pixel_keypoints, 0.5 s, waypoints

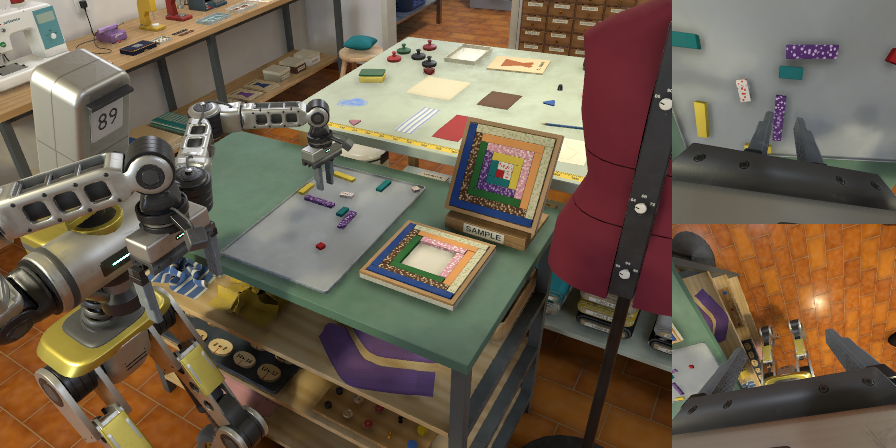R -222 96 885, 8 82 56, -57 50 -65, 110. L -31 -115 1675, 8 83 56, -67 46 -58, 29. Base. Camera 927, -8 -82 -56

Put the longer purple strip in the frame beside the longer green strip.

L476374514475438513485425514 B500500500
